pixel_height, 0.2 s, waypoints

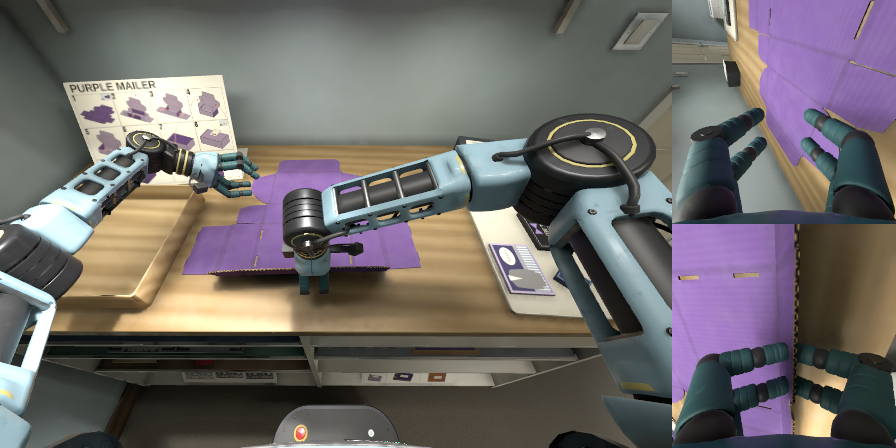R -43 468 276, -1 98 21, 3 21 -98, 0, tips 19 -2 107, 19 12 106, -19 12 106, -19 -2 105. L -229 408 512, 81 53 25, -51 85 -15, 40, tips 18 28 131, 19 -28 131, -19 -28 131, -19 28 131. Base. Head 0 49. Camera 510, 0 75 66, 100 0 0

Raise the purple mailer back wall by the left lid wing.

R318270048500500500500t500506495i500490493m500491493r500508493 L249179102500500500501t500500500i500500500m500499500r500500500 B500500500 E500499
